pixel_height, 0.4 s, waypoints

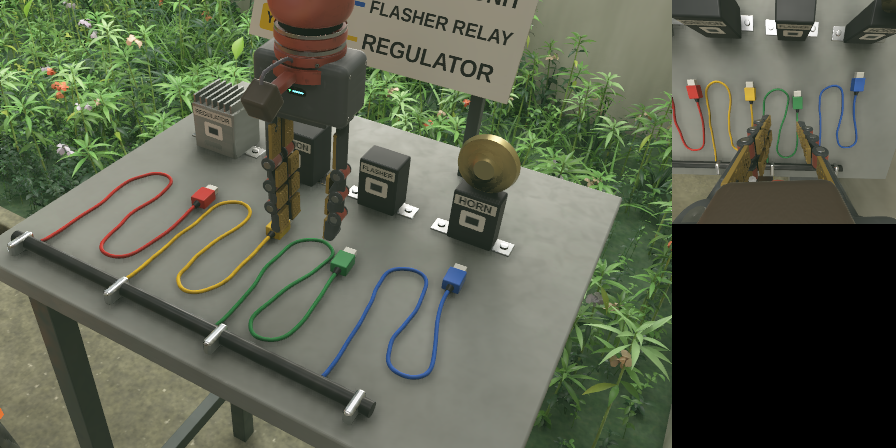R -13 422 554, 0 100 0, 91 0 -43, 40. Camera 509, 2 62 79, 100 -4 0

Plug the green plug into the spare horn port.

R337236054501500499491
